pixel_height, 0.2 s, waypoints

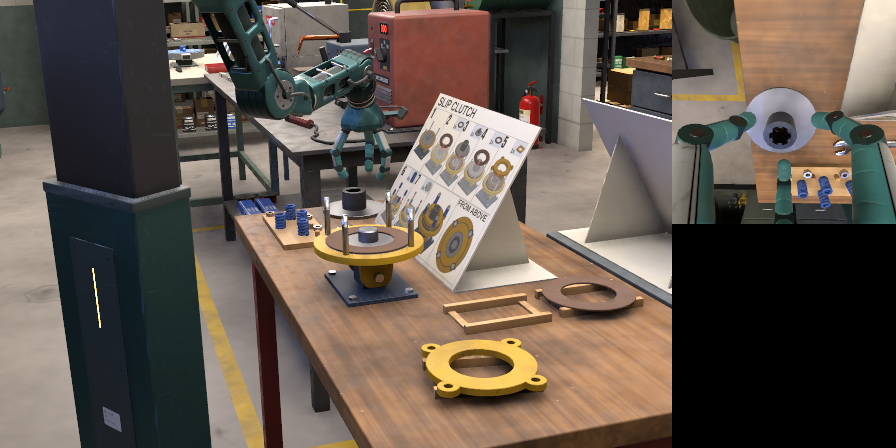R 47 438 1824, 0 100 0, -24 1 -97, 74, tips 0 -46 152, 39 22 153, -39 23 153. Base. Camera 529, -1 29 96, 100 4 0

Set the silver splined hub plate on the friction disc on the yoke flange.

R355170092500499500501t500501500i500500500m500500500 B500500500
